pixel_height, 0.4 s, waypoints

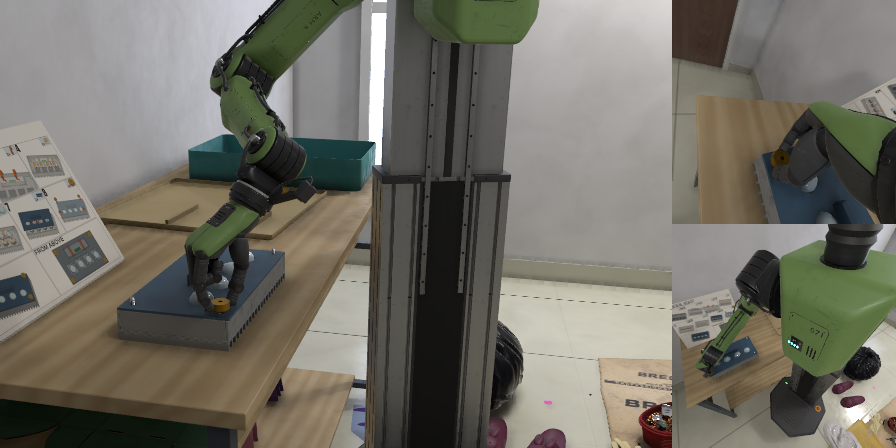R -159 391 927, 0 100 0, -81 0 -59, 11, tips 13 28 125, 17 64 125, 6 45 69, -10 42 62. Base. Camera 461, 0 28 96, 100 -2 0

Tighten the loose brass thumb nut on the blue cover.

R219299071499501501507t500495500i501506500m500500499r500500499 B500500500
